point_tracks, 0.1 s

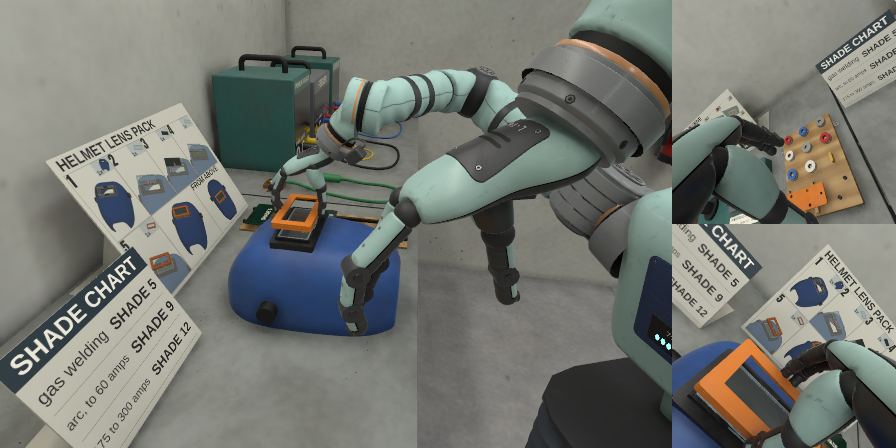R -62 -28 708, -5 88 47, -98 -12 12, 61, tips 13 2 105, 17 75 105, 3 76 105. L 60 46 253, -3 88 48, 98 -7 18, 81, tips 13 10 103, 18 -89 104, 3 -90 105. Base. Camera 497, 3 -88 -48
0: (299.2, 138.3, 0.652)
1: (321.7, 209.7, 0.703)
2: (275.6, 204.1, 0.713)
3: (0.013, 0.002, 0.105)
4: (0.017, 0.075, 0.105)
5: (0.003, 0.076, 0.105)
10: (468.0, 96.4, 0.196)
11: (507.3, 289.2, 0.262)
12: (352.9, 306.4, 0.244)
13: (0.013, 0.010, 0.103)
14: (0.018, -0.089, 0.104)
15: (0.003, -0.090, 0.105)
base: (0.000, 0.000, 0.000)

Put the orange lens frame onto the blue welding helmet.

0: (299.6, 138.1, 0.653)
1: (318.0, 208.7, 0.706)
2: (280.5, 204.2, 0.714)
3: (0.014, 0.019, 0.104)
4: (0.018, 0.064, 0.105)
5: (0.003, 0.071, 0.105)
10: (468.3, 96.7, 0.195)
11: (507.4, 289.4, 0.262)
12: (353.0, 306.6, 0.244)
